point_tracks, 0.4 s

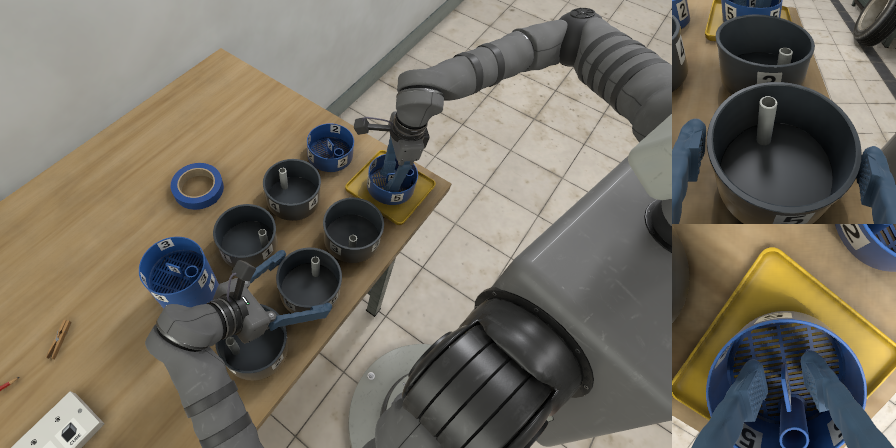R 122 -102 1013, -11 52 85, -14 -85 50, 30. L -66 112 847, 65 -21 73, 64 66 -38, 124. Camera 845, 3 -52 -86
0: (402.1, 141.6, 0.911)
1: (391.7, 186.5, 1.000)
2: (387.2, 168.6, 1.025)
10: (249.5, 304.7, 0.760)
11: (324.1, 311.0, 0.820)
12: (277.1, 256.2, 0.875)

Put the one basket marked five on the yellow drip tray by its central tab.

0: (406.2, 128.7, 0.880)
1: (395.1, 176.2, 0.969)
2: (390.3, 158.0, 0.994)
10: (236.3, 307.9, 0.733)
11: (314.3, 314.3, 0.793)
12: (266.6, 257.6, 0.848)
